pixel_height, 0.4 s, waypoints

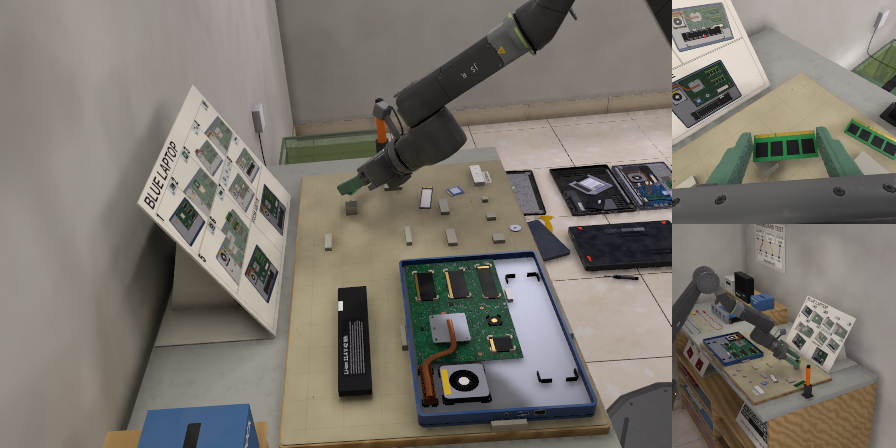R -25 648 1126, -65 58 49, 60 -1 80, 66. Base. Camera 724, -5 55 83, 100 10 0

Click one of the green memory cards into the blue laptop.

R389217082501462500490 B500500500
